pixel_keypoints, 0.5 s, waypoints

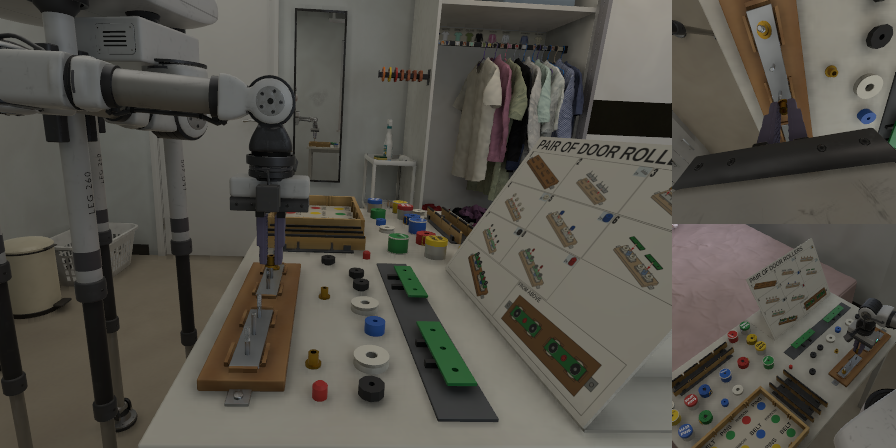R -99 48 600, -4 97 25, 100 3 5, 11. Base. Camera 274, 4 -97 -25

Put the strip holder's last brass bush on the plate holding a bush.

R432436509425552511439552510 B499500500
